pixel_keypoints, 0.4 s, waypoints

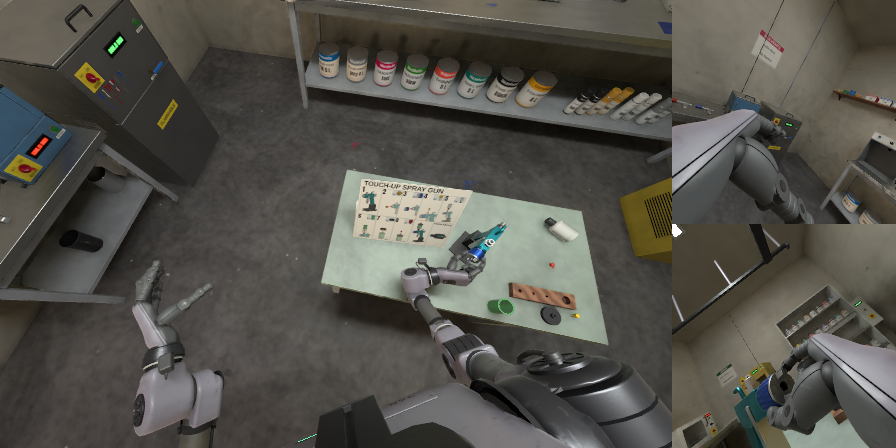R 478 117 777, 74 -63 23, 59 44 -68, 25, tips 14 19 124, 23 74 126, 5 43 72, -11 40 64, -27 38 58. L -341 119 497, 25 -71 66, 91 40 8, 96, tips 15 12 123, 26 -105 124, 5 -106 125, -16 -106 122, -40 -102 103. Base. Head -18 69. Camera 958, 0 -36 -93

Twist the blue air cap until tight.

R613583499632543480637553523t501510499i499489498m500500495r500500495l500500497 L302662500 B500500500 E500500
